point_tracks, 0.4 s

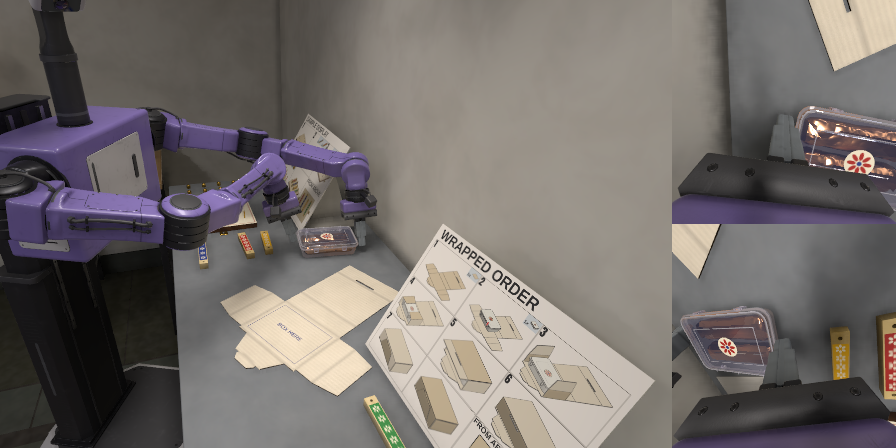R -124 34 1227, 25 82 51, -94 33 -8, 0. L 72 49 1255, 9 96 25, -98 14 -16, 0. Base. Camera 647, 3 -89 -46
0: (277.9, 198.9, 1.165)
1: (294.6, 233.8, 1.227)
2: (288.0, 236.2, 1.226)
10: (356.7, 199.4, 1.225)
11: (356.7, 240.4, 1.254)
12: (363.3, 239.4, 1.257)
base: (0.000, 0.000, 0.000)

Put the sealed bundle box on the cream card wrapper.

0: (280.3, 203.9, 1.180)
1: (295.0, 238.9, 1.242)
2: (288.2, 241.0, 1.240)
10: (357.6, 198.5, 1.234)
11: (357.0, 239.2, 1.262)
12: (363.6, 238.3, 1.265)
